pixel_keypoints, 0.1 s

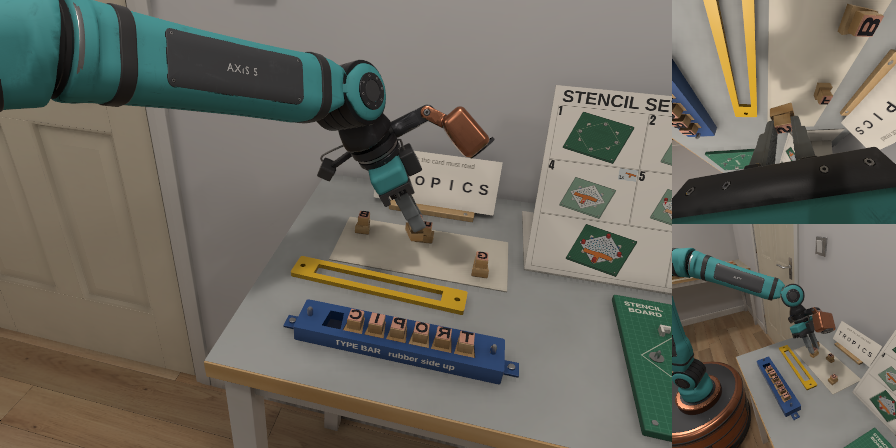R 122 -10 832, 48 72 49, -4 -54 84, 21. Camera 542, 2 -84 -54

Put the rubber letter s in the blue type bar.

R538419449571505488564494466
